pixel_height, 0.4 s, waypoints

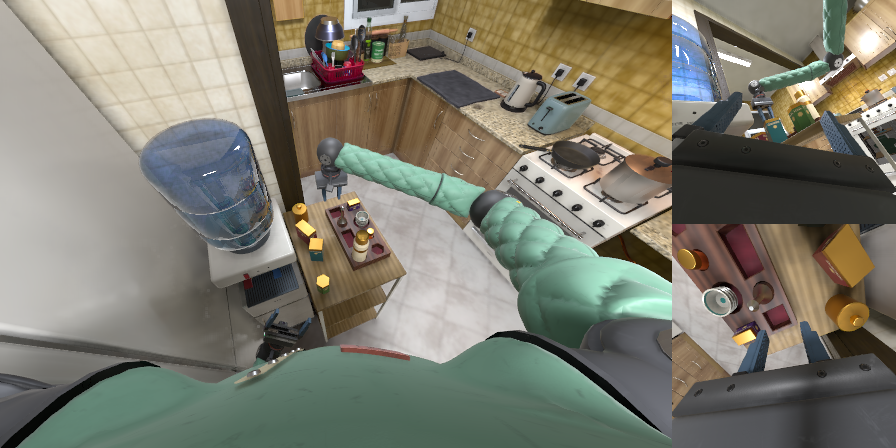R -17 654 600, 0 100 0, -98 0 -19, 45. L -149 816 187, 51 -73 45, 85 51 -12, 110. Base. Head -4 54. Camera 832, 0 81 58, 100 0 0

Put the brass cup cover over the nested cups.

R296199137500500500500 L291317016500500500500 B500500500 E500499
